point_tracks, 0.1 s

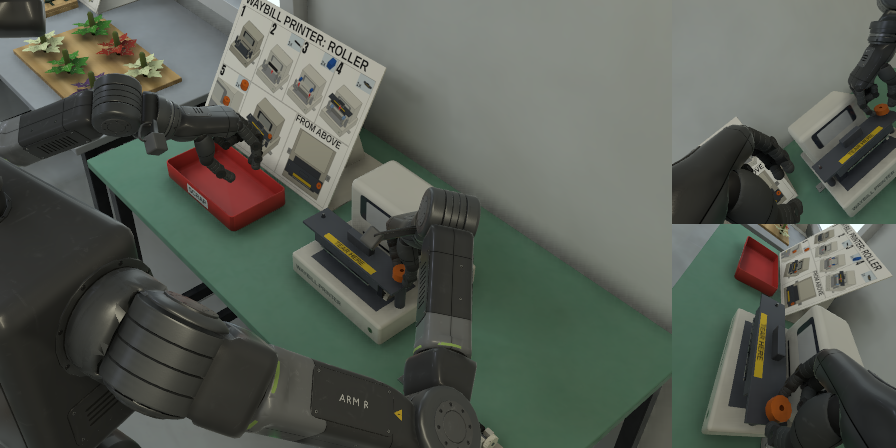R 105 74 1313, 1 75 66, -31 -63 72, 15, tips 16 26 124, 15 70 126, 7 43 68, -10 40 61, -21 40 55. L -150 -89 1322, 35 66 67, -84 54 -9, 28, tips 15 -25 124, 23 -68 125, 7 -68 125, -10 -40 66, -21 -39 60. Base. Camera 1052, -1 -75 -66
0: (405.2, 212.0, 1.234)
1: (405.8, 277.7, 1.300)
2: (397.6, 262.6, 1.326)
3: (0.016, 0.026, 0.124)
4: (0.015, 0.070, 0.126)
5: (0.007, 0.043, 0.068)
6: (-0.010, 0.040, 0.061)
7: (-0.021, 0.040, 0.055)
10: (205.6, 109.8, 1.242)
11: (227.2, 174.4, 1.320)
12: (252.8, 158.5, 1.324)
13: (0.015, -0.025, 0.124)
14: (0.023, -0.068, 0.125)
15: (0.007, -0.068, 0.125)
16: (-0.010, -0.040, 0.066)
17: (-0.021, -0.039, 0.060)
base: (0.000, 0.000, 0.000)

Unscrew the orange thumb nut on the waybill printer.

0: (405.1, 211.8, 1.234)
1: (399.7, 278.5, 1.299)
2: (403.0, 261.6, 1.327)
3: (0.016, 0.024, 0.124)
4: (0.015, 0.071, 0.125)
10: (205.8, 109.7, 1.242)
11: (227.3, 174.4, 1.320)
12: (253.0, 158.3, 1.325)
17: (-0.021, -0.039, 0.059)
